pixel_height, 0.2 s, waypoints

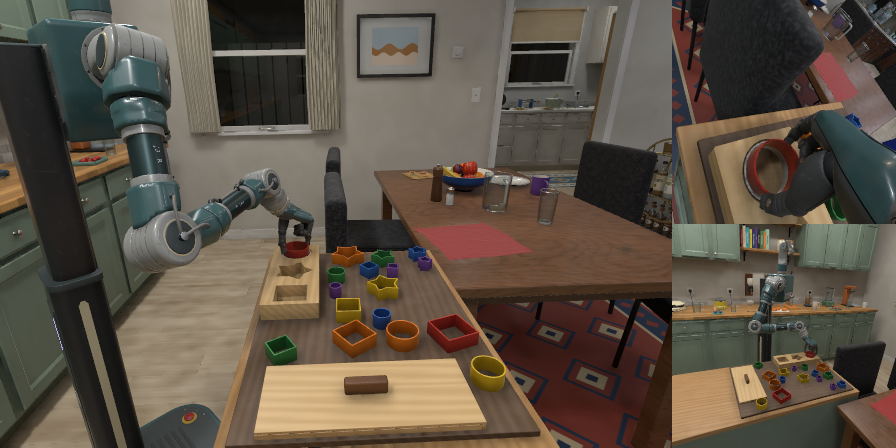R -119 417 998, 1 100 0, 73 0 68, 46, tips 15 4 125, 14 86 125, 6 45 63, -10 43 56, -22 41 51. Base. Camera 492, -1 34 94, 100 2 0

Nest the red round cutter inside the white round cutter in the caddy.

R295246068500500500485t500512500i501488500m500500500r500500500l500500500 B500500500
